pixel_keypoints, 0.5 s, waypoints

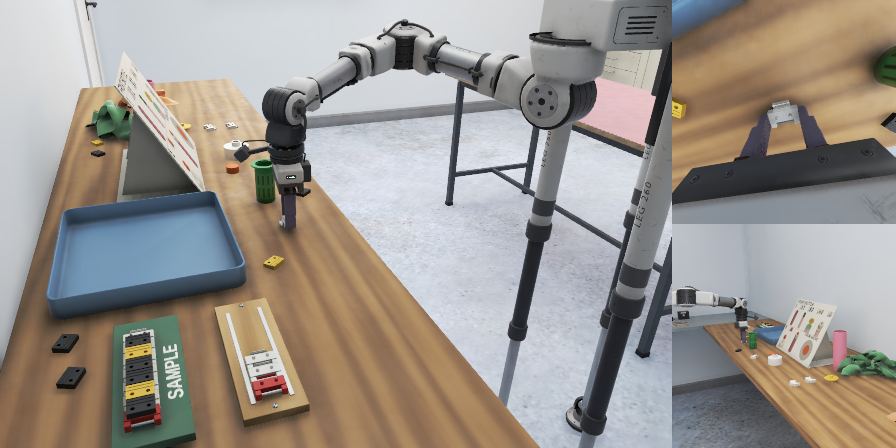R -95 -15 1108, 0 90 44, -21 -44 87, 39. Base. Camera 501, 0 -90 -44

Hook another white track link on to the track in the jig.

R444376415445478421449461417
